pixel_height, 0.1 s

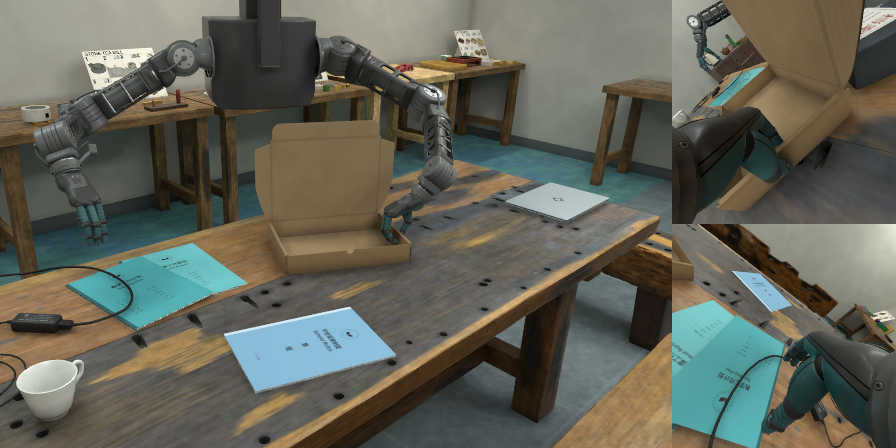R -549 561 1301, -1 100 1, 69 1 -73, 90, tips 15 -6 124, 21 100 125, 4 99 125, -12 100 122. L 187 681 1591, -1 100 0, 100 1 10, 3, tips 15 -39 123, 18 -58 124, 2 -56 123, -13 -54 121. Base. Camera 711, 1 38 93, 100 -3 0

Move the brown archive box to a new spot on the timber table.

R090230151500500500499t500500500m500500500r500500500 L395237029500500500501t501502500i502498500m501498500r500498500
